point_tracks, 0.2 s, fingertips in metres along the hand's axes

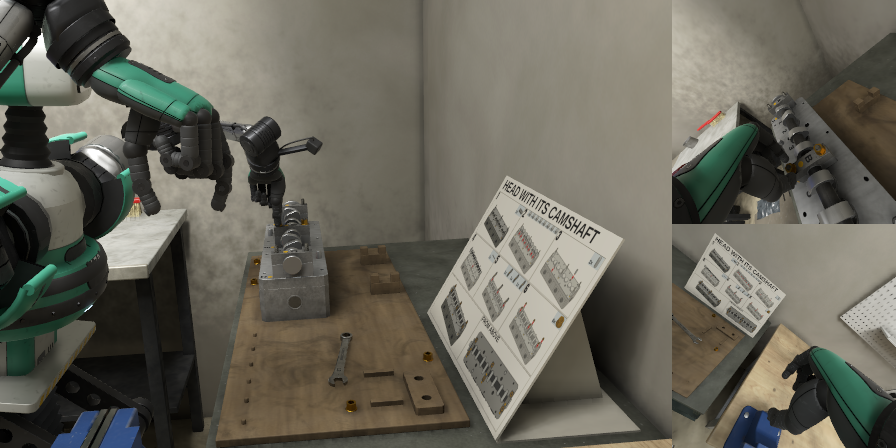R -145 -24 604, 5 97 25, 100 -6 6, 30, tips 15 16 125, 15 78 126, 6 44 74, -10 40 66, -22 39 59. L -125 -13 1351, 4 95 31, 5 30 -95, 7, tips 16 -31 124, 16 -63 125, 6 -43 74, -10 -40 66, -21 -39 60. Base. Camera 1341, -5 -97 -26
0: (170.1, 69.1, 0.574)
1: (157.7, 199.4, 0.603)
2: (210.6, 196.2, 0.606)
3 thumb: (0.015, 0.016, 0.125)
4 index: (0.015, 0.078, 0.126)
5 middle: (0.006, 0.044, 0.074)
6 ring: (-0.010, 0.040, 0.066)
7 little: (-0.022, 0.039, 0.059)
10: (272.5, 162.0, 1.314)
11: (276.3, 218.8, 1.339)
12: (276.8, 215.1, 1.364)
13 thumb: (0.016, -0.031, 0.124)
14 index: (0.016, -0.063, 0.125)
15 middle: (0.006, -0.043, 0.074)
16 ring: (-0.010, -0.040, 0.066)
17 little: (-0.021, -0.039, 0.060)
base: (0.000, 0.000, 0.000)

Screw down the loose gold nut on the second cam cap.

0: (170.4, 69.3, 0.574)
1: (157.9, 199.6, 0.603)
2: (211.0, 196.5, 0.605)
7 little: (-0.021, 0.039, 0.060)
10: (272.7, 162.9, 1.315)
11: (276.5, 219.2, 1.342)
12: (276.9, 216.3, 1.362)
13 thumb: (0.015, -0.035, 0.124)
14 index: (0.016, -0.059, 0.125)
17 little: (-0.021, -0.039, 0.059)
